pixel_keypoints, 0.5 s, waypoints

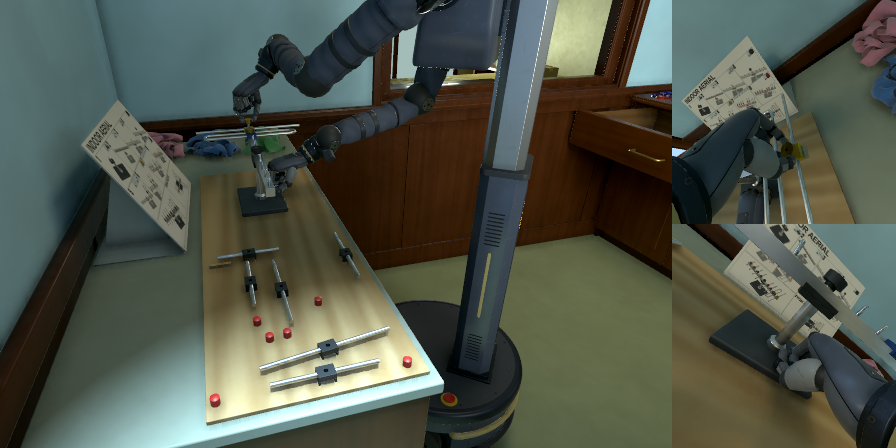R -174 -82 1257, -33 88 33, -90 -19 -39, 0, tips 34 68 98, 20 42 63, 5 40 64, -10 37 58, -22 37 54. L -263 -317 1334, 1 89 46, 90 -21 38, 8, tips 15 -31 124, 15 -64 125, 6 -45 63, -10 -43 56, -22 -42 51. Base. Camera 1298, -1 -89 -46

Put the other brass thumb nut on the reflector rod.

R451403506442463507436460508t499492507i500499501m500500500r500500500l500500501 L407283503415345501409345504t501484495i502515496r500500500l500500500 B500500500
